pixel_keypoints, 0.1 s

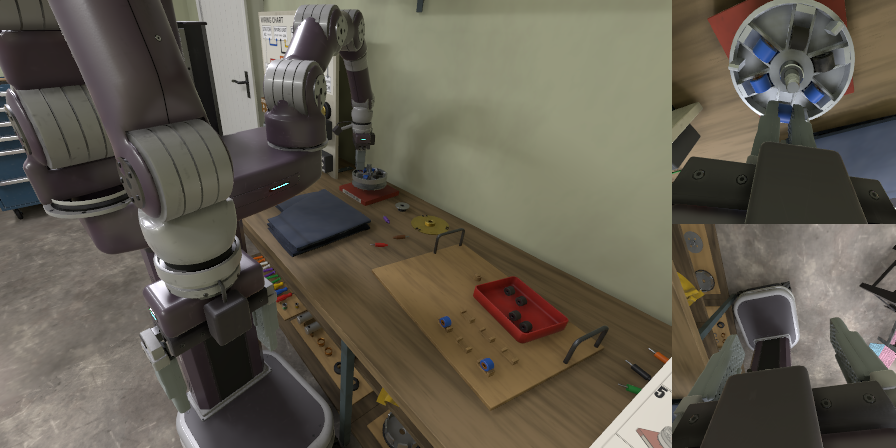R -119 151 367, -1 86 51, -72 35 -60, 94. L 88 -211 1218, 0 86 51, 7 51 -86, 14. Base. Camera 555, 1 -86 -51

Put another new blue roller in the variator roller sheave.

R369578500433663500338758500 L525364501524414506523411497 B500500500
